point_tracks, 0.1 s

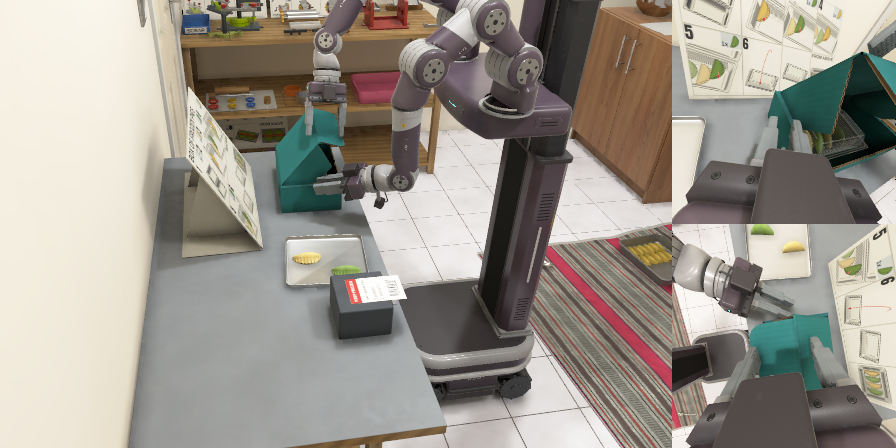R -29 -239 1591, -4 99 15, -98 -1 -20, 72. L -39 -98 1579, -91 9 41, 27 -64 72, 20. Base. Camera 888, 1 -83 -56
0: (325.6, 82.9, 1.573)
1: (341.3, 131.1, 1.600)
2: (306.1, 129.7, 1.581)
10: (363.1, 179.3, 1.530)
11: (322.0, 180.1, 1.594)
12: (317.6, 189.4, 1.565)
base: (0.000, 0.000, 0.000)

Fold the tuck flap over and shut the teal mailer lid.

0: (323.0, 87.2, 1.577)
1: (337.5, 135.6, 1.604)
2: (302.5, 133.4, 1.586)
10: (362.8, 180.1, 1.532)
11: (321.9, 181.7, 1.597)
12: (317.6, 190.8, 1.568)
